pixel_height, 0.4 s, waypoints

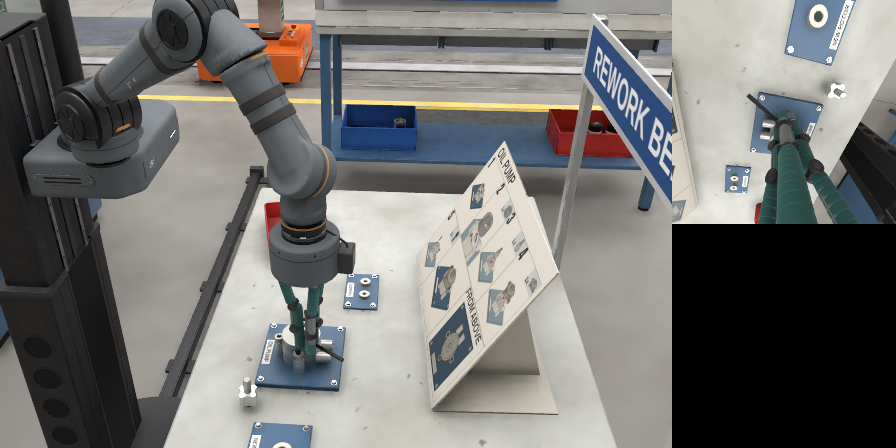R -49 705 809, 0 100 0, -63 0 -77, 10. Camera 794, 0 52 85, 100 1 0

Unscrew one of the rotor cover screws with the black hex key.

R312336089500439500491
